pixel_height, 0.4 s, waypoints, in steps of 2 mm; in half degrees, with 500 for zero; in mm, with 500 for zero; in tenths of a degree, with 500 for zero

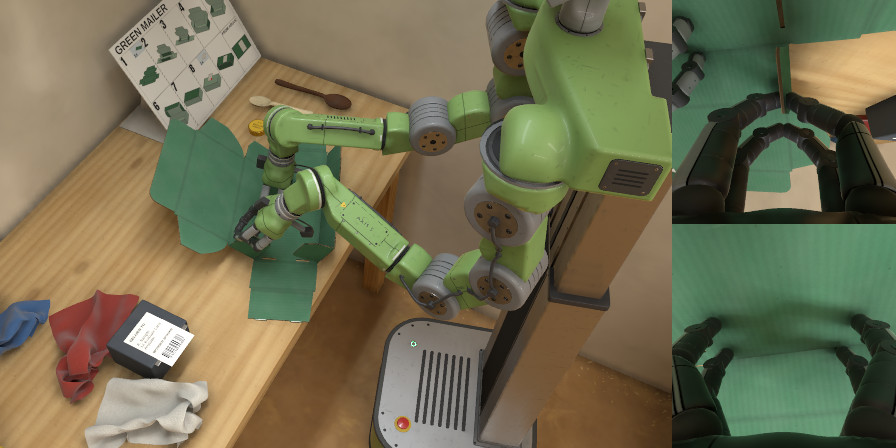R -116 1275 1067, -13 99 3, -20 0 -98, 122, tips 18 -67 145, 18 71 145, -18 64 146, -18 -64 147. L -168 1205 905, -62 78 13, -20 0 -98, 0, tips 18 7 144, 18 -6 145, -18 -5 146, -18 4 146. Base. Camera 2113, 2 79 61, 100 -2 0

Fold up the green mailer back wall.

R276201412500501500483t500505502i500493502m500500500r500501500 L257241443499500500500t501473483i500538470m500542464r500458465 B500500499
